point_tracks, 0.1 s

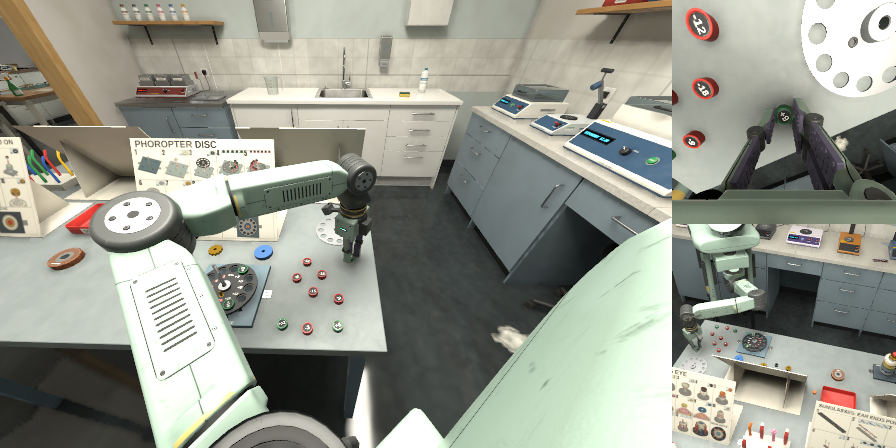R 40 82 630, 0 77 64, 53 -55 65, 22. Base. Head -34 40. Camera 493, 0 -76 -64
0: (351.3, 219.2, 0.553)
1: (345.5, 257.1, 0.617)
2: (352.8, 247.6, 0.644)
base: (0.000, 0.000, 0.000)
head: (-0.600, 0.700)

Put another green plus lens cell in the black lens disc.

0: (351.2, 217.9, 0.551)
1: (347.3, 253.6, 0.621)
2: (350.8, 249.1, 0.634)
